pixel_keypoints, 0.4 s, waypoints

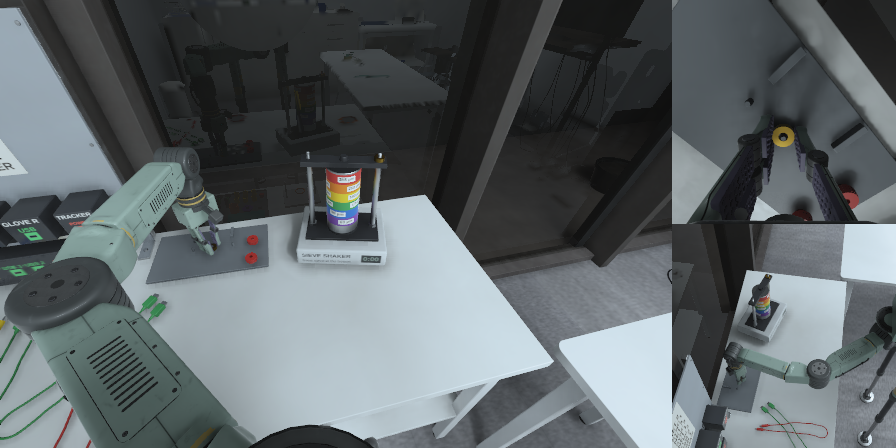R -341 52 790, 0 74 67, 53 -57 63, 22. Base. Head -12 42. Camera 1355, 0 -74 -67

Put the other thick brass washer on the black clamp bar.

R357454459367514466377504460 B500500500
